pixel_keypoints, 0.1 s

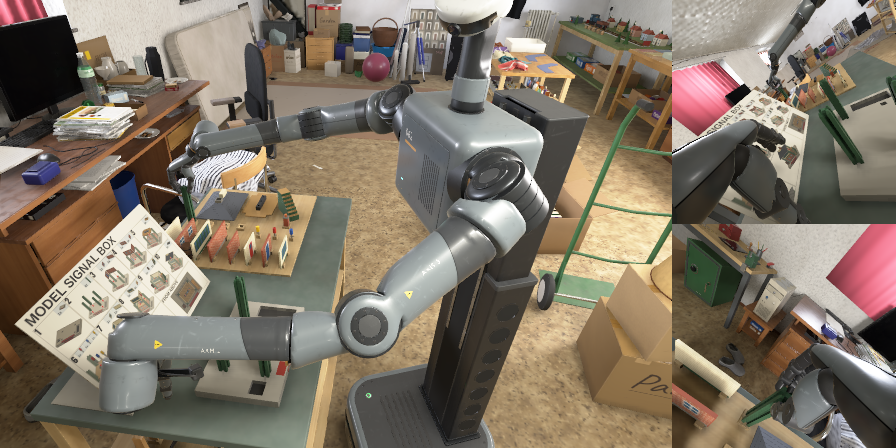R -513 -118 1348, -2 83 56, -99 -8 9, 14, tips 17 31 124, 25 62 125, 6 60 124, -13 40 64. L -338 274 786, -10 65 75, 34 73 -59, 96, tips 17 13 122, 29 -106 123, 6 -107 125, -18 -107 121. Base. Camera 829, 1 -82 -57

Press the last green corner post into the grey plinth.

R341397499351446499346445498t504531487i499484494m500485493r500500497 L314666500 B500500500
